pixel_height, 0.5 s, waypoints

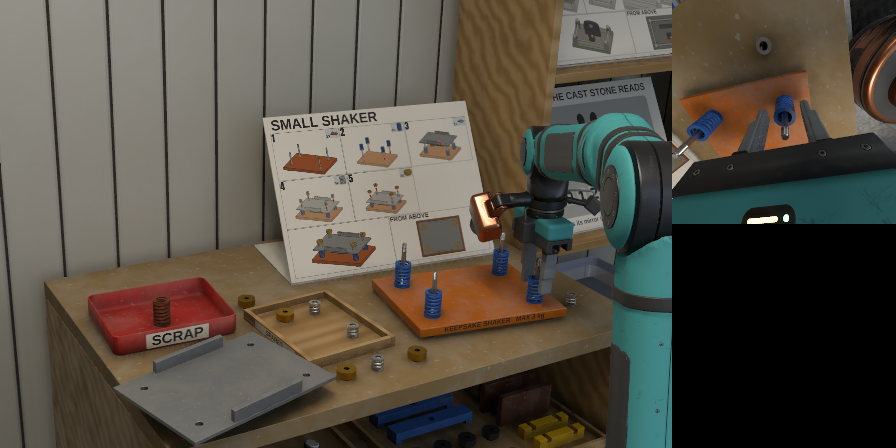R 359 702 1576, 0 100 0, 37 0 -93, 44. Camera 762, 1 36 93, 100 -3 0

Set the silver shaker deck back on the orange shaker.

R537264088
